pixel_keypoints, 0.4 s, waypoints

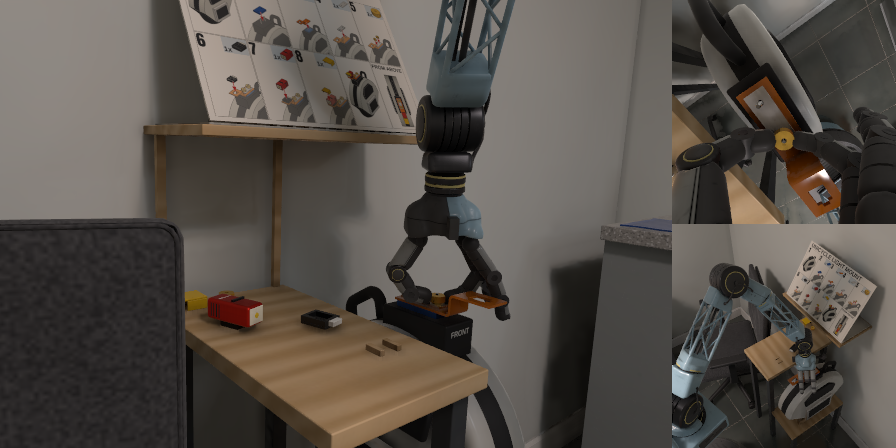R 160 123 815, -1 97 26, 100 0 5, 17, tips 0 -21 157, 30 97 176, 0 19 160, -30 95 176. Base. Camera 1059, 3 -99 -15

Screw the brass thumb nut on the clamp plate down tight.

R603505499585614499612613499t500498500i500500499m500501500r500500500 B500500500
